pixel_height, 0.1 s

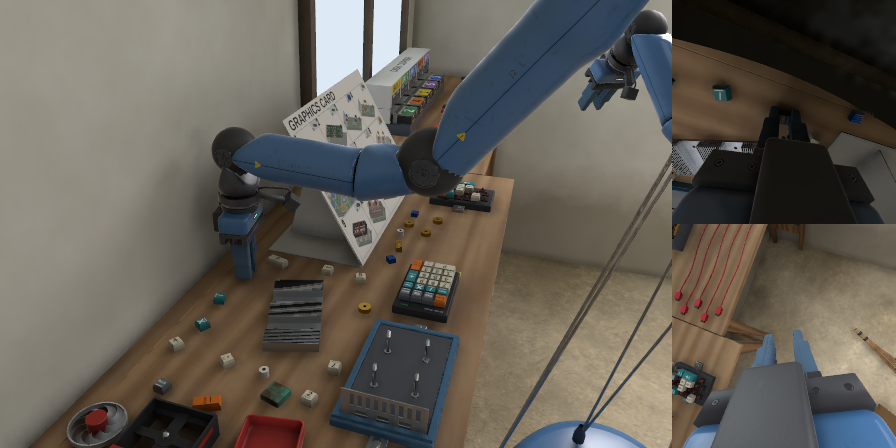R 599 372 1317, -10 82 56, 98 0 18, 28. L -162 546 866, 0 100 0, 17 0 98, 17. Base. Camera 564, 0 47 88, 100 0 0

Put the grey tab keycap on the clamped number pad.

R590102191 L246256042500502500495 B500500500
